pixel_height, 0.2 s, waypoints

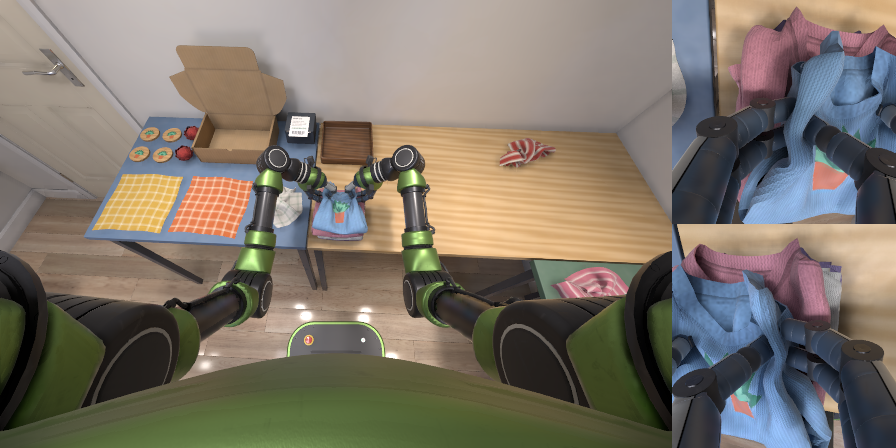R 69 732 476, -27 96 8, 96 27 1, 1, tips 0 -13 146, 12 6 146, -12 6 146. L -43 732 474, 27 96 8, 96 -26 -3, 0, tips 0 17 143, 12 3 144, -12 4 144. Base. Head 0 63. Camera 829, 0 89 45, 100 0 0

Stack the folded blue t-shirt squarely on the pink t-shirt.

R355196091496500499499t500533480i500476487m500477488 L322196091496500501500t500477488i500517489m500518489 B500500500
